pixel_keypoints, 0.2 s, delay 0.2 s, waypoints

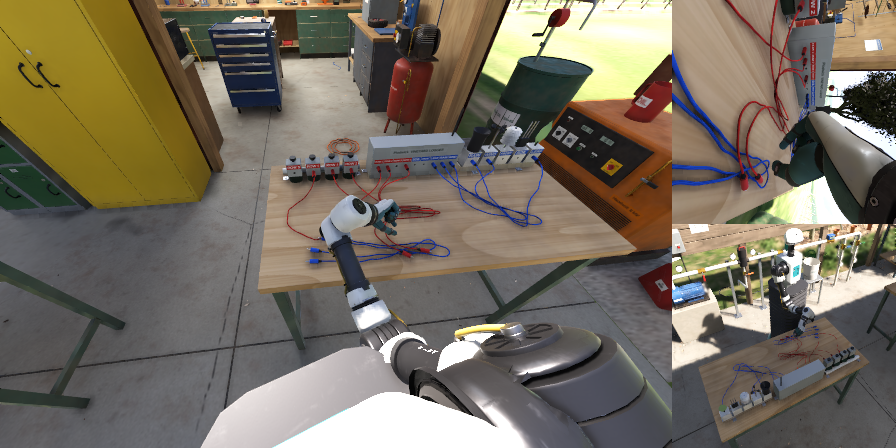R 181 11 727, 71 56 44, 18 -74 65, 10, tips 15 29 124, 15 65 125, 7 44 74, -10 41 66, -21 39 59. Base. Head -22 48. Camera 635, 0 -66 -75

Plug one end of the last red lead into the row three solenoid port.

R535471519557516501559510491t501500500i500500500m500500500r500500499l499500499 B500501500
